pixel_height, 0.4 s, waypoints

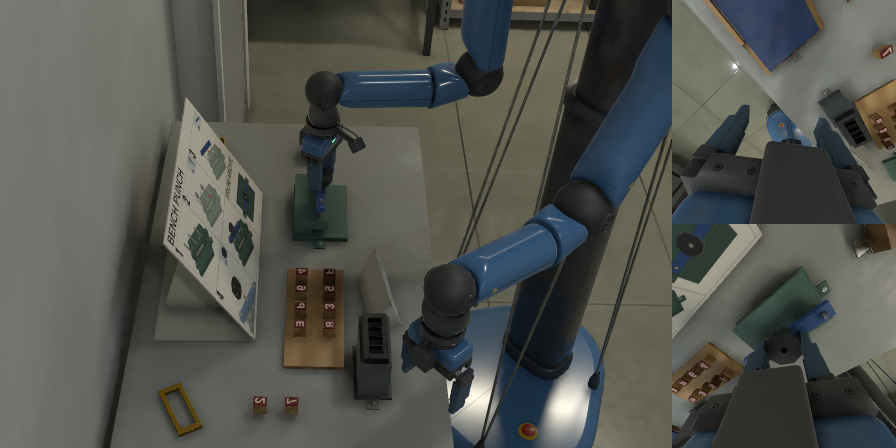R 17 1319 1515, 0 100 0, 46 0 89, 46. L 200 1232 919, 0 100 0, -66 0 75, 94. Base. Camera 1430, 3 69 72, 100 -4 0

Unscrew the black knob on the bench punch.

R320176111500399500490 L432382198 B500500500
